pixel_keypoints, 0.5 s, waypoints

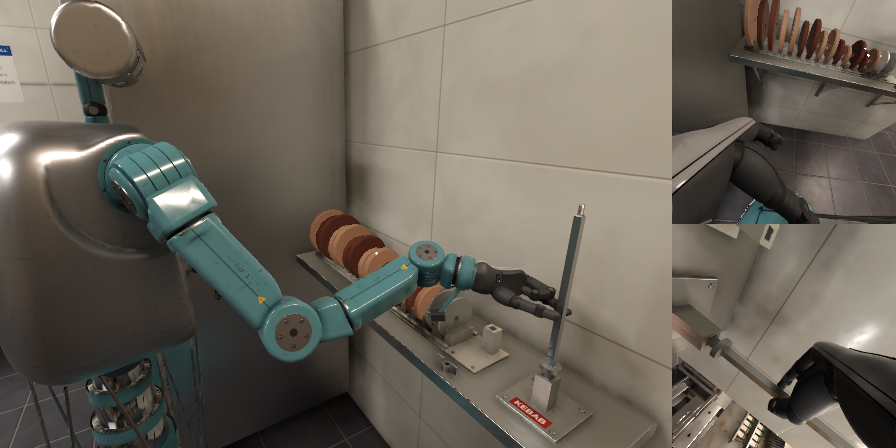R 358 142 569, 51 36 -78, 86 -16 49, 6, tips 15 32 124, 15 61 126, 7 45 63. L -363 183 937, 33 82 -46, -60 -20 -78, 96, tips 15 12 123, 21 -106 124, 4 -106 125. Base. Camera 509, -2 -95 -31

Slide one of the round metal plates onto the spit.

R613540542670587584675581598t500496500i500504499m500499510 L358543500 B500500500
